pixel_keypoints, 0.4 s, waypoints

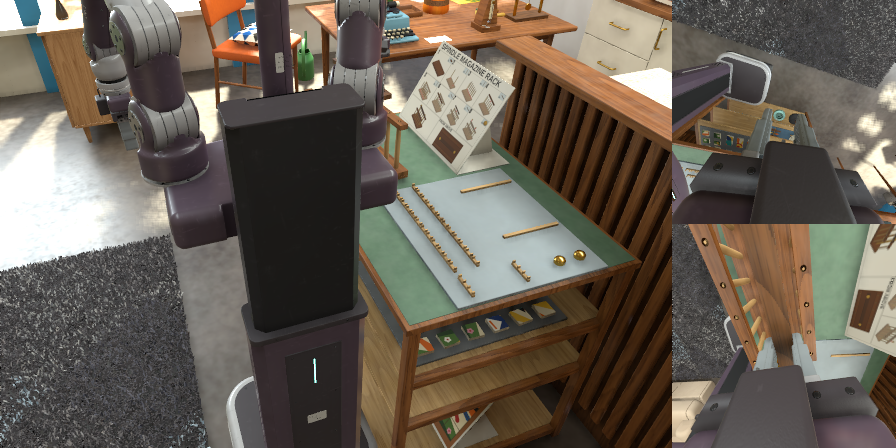R 97 -407 1529, 0 79 62, 89 -28 35, 25. L -477 -194 1237, 0 78 62, -44 -56 70, 34. Base. Camera 908, -1 -79 -62

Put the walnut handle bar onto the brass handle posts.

R528227498524291501530289495 L281301501293366500296381500 B500500500
